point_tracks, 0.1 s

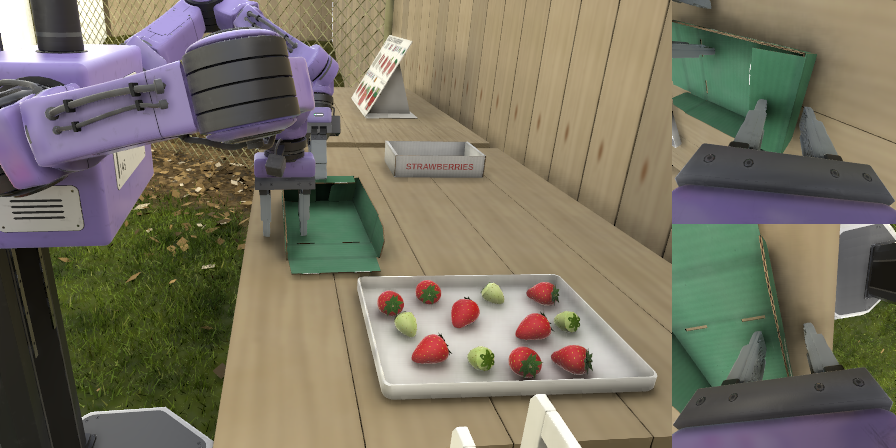R -86 5 889, -3 93 38, -99 2 -13, 50. L -36 -97 1043, 3 100 -2, -13 2 99, 44. Camera 364, 3 -93 -38
0: (283.5, 156.2, 0.844)
1: (304.9, 225.2, 0.894)
2: (263.0, 226.2, 0.885)
10: (315.2, 113.0, 1.045)
11: (315.4, 175.5, 1.074)
12: (318.4, 171.7, 1.011)

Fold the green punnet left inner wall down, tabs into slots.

0: (292.9, 125.0, 0.828)
1: (314.1, 197.1, 0.878)
2: (271.6, 197.8, 0.869)
10: (315.3, 114.5, 1.047)
11: (315.2, 176.8, 1.077)
12: (318.3, 173.5, 1.014)
